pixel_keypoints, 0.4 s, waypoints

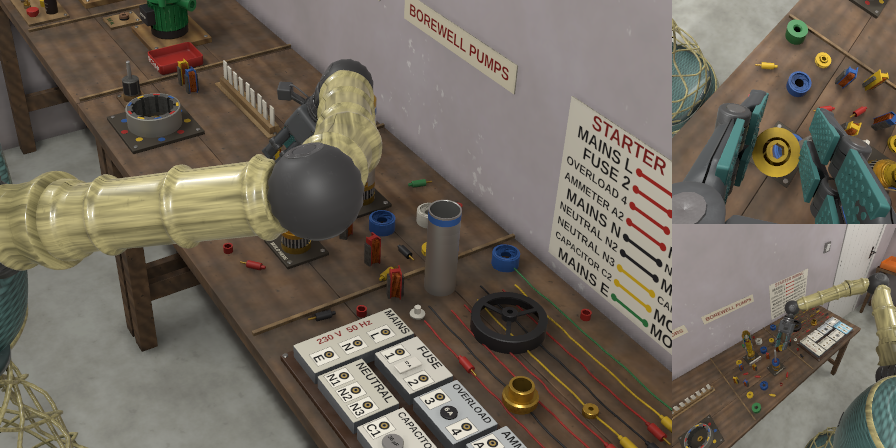R -91 -132 1857, -47 40 78, 64 -45 62, 38. Base. Camera 1248, -1 -80 -59

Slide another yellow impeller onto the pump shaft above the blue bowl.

R480313510449363519456357506 B500500500
